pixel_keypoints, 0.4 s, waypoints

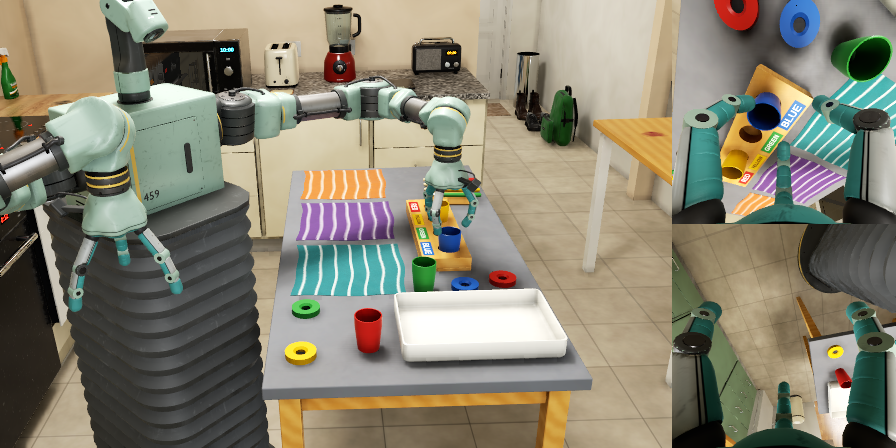R -319 86 1025, 3 91 41, 67 -32 67, 142, tips 0 -82 147, 71 41 147, -71 41 147. L 246 -5 1524, 3 91 40, -49 37 -79, 73, tips 0 44 146, 39 -23 147, -39 -23 146. Base. Camera 739, -3 -91 -41

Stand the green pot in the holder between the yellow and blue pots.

R278476499241616499335556499 L589452435579545434597517441t500500500i500500500m500500500
